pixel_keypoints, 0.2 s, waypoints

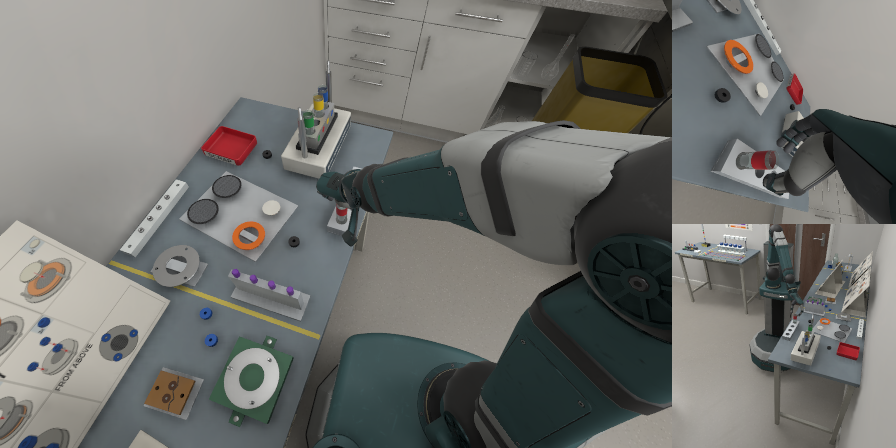R 14 -54 703, 24 23 94, -79 -52 32, 44, tips 15 17 125, 23 76 126, 7 77 126. Base. Camera 1462, 0 -53 -85

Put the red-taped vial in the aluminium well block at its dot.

R491442521517481517493458519t500500500i500500500m500500500 B500500500
